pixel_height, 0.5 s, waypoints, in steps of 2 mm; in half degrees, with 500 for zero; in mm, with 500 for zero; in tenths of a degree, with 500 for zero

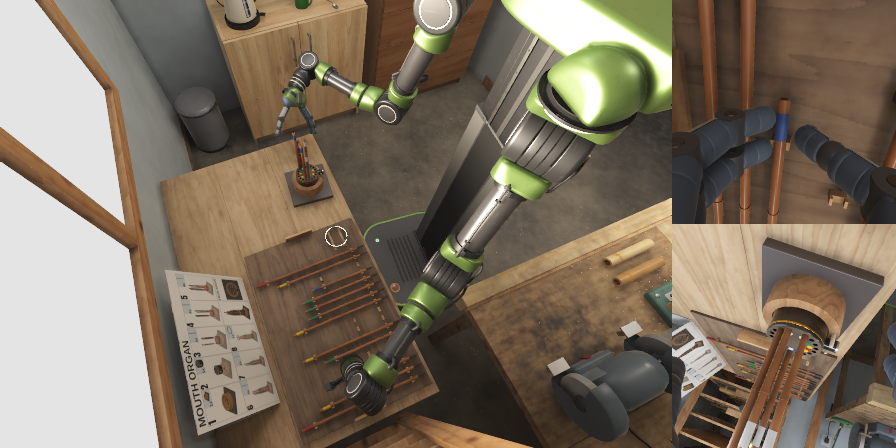R -153 974 871, 1 73 -68, 82 39 43, 126, tips 0 -75 146, 12 74 147, -12 74 147. L 52 1099 31, 6 99 -14, -38 16 91, 13, tips 0 16 145, 12 -14 146, -12 -15 147. Base. Camera 1911, 0 90 45, 100 0 0

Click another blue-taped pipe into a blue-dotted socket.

R295130468t500501500i500500500m500500500 L355381395500500501501t500500500i500499501m500500500 B500500500
